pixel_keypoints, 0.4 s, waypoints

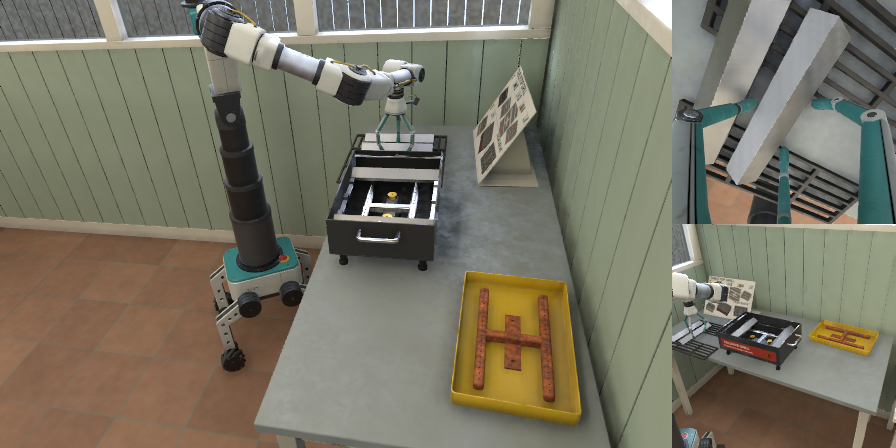R 230 -289 1929, 9 82 57, -22 57 -79, 91, tips 0 -52 199, 45 26 199, -45 26 199. Base. Camera 908, -9 -82 -57

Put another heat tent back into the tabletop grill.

R559345503561379500557397505t500501500i499500500m501499500 B500500500
